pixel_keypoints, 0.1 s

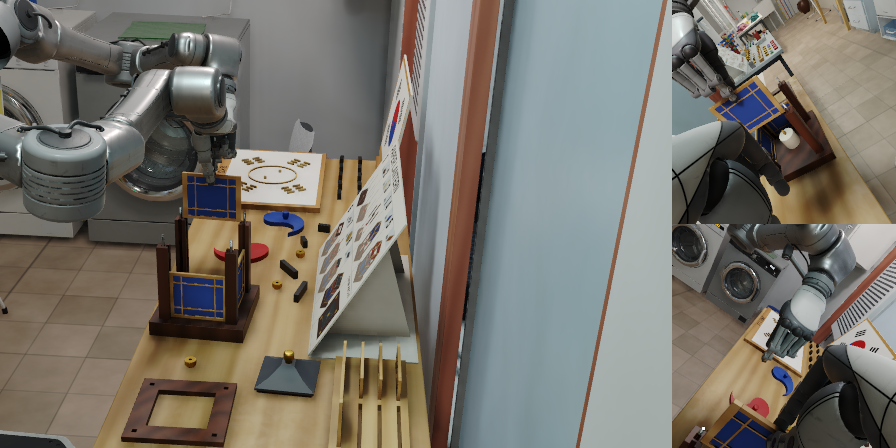R -224 -89 1585, -2 86 50, 13 -50 86, 0, tips 17 41 134, 18 57 135, 7 49 68, -11 47 60. L -253 -117 1782, -4 91 41, -9 -42 91, 17, tips 15 -27 134, 16 -75 136, 7 -46 80, -11 -44 71. Base. Camera 842, 4 -91 -41

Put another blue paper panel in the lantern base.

R373340502375434502378426502t500511496i502488495m500499500r500499500 L375329500376408502376419499t500500500i500500500m500500500r500500499 B500500500
